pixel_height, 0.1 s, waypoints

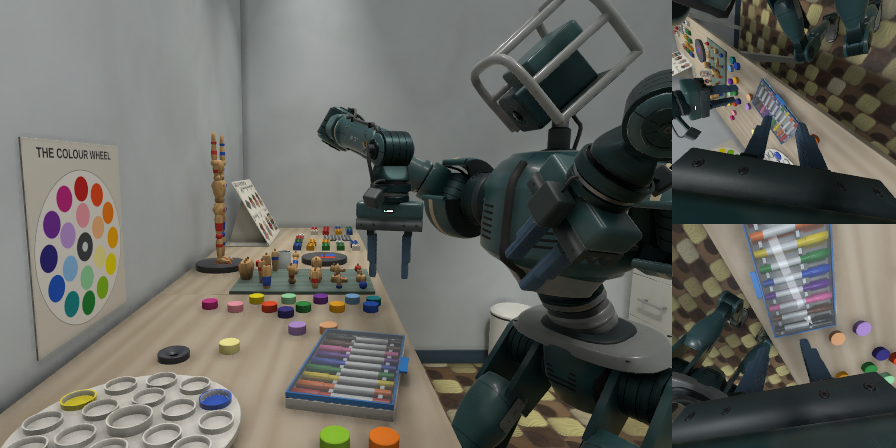R 94 179 752, 0 100 1, -98 0 21, 44. L 219 112 498, -26 75 61, 10 65 -76, 34. Base. Camera 331, 0 13 99, 100 -1 0

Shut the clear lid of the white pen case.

done
